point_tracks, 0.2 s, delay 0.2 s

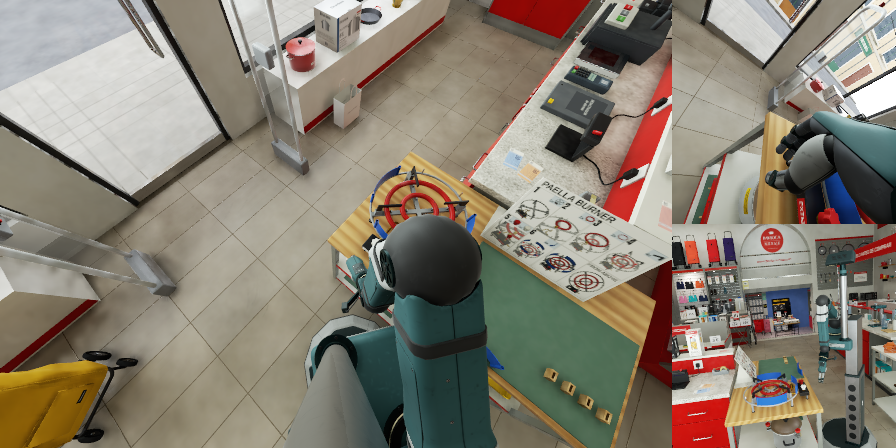R 69 173 808, 10 39 92, -34 -85 40, 28, tips 15 25 125, 21 68 125, 4 68 125. Base. Head 77 66. Camera 921, 0 -41 -91
0: (353.6, 264.5, 0.698)
1: (357.1, 278.4, 0.799)
2: (352.1, 265.7, 0.818)
3: (0.015, 0.025, 0.125)
4: (0.021, 0.068, 0.125)
5: (0.004, 0.068, 0.125)
base: (0.000, 0.000, 0.000)
head: (1.349, 1.149)

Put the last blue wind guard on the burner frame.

0: (353.6, 264.6, 0.698)
1: (357.1, 278.5, 0.799)
2: (352.1, 265.7, 0.818)
3: (0.015, 0.026, 0.125)
5: (0.004, 0.069, 0.126)
base: (0.000, 0.000, -0.257)
